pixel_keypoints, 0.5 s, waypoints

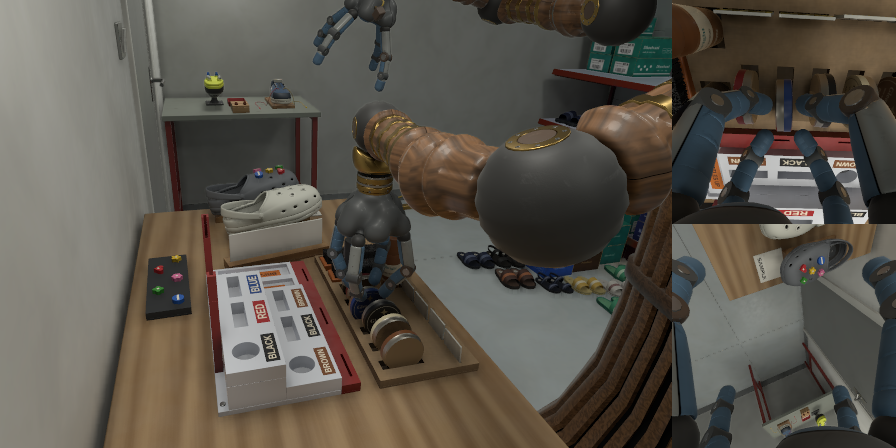R 30 -397 1190, -40 76 51, -67 -62 41, 195, tips 0 -110 179, 109 0 179, 0 109 179, -109 0 179. L 58 108 875, -3 92 40, 90 20 -39, 42, tips 0 31 179, 31 0 179, 0 -31 179, -31 0 179. Camera 531, 3 -91 -40

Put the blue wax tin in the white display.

R532185500t500500500i500500500m500500500 L535506505544601508517591502t500494500i493500500m500507500r507500500
